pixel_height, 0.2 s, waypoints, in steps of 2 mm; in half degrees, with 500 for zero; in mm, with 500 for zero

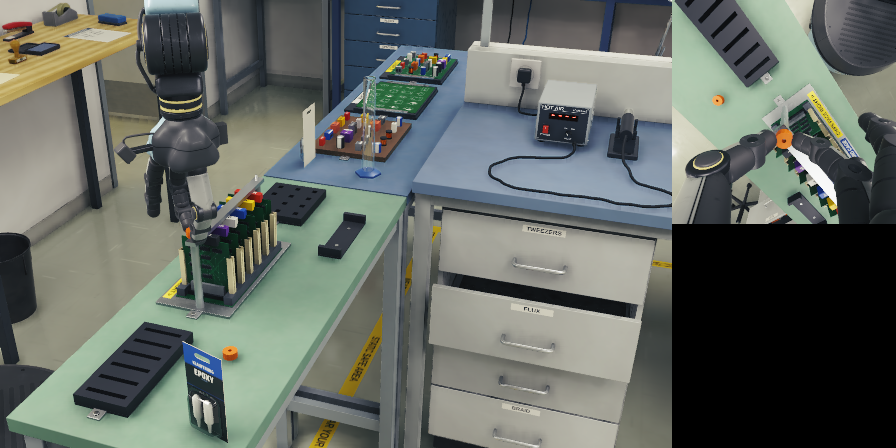R -220 571 1102, 0 100 -1, -50 1 86, 16, tips 0 -21 176, 30 94 176, 0 19 177, -30 95 177. Camera 1470, 0 46 89, 100 0 0

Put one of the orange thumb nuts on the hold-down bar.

R191224450500513500501t500499500i500500500m500501500r500500500
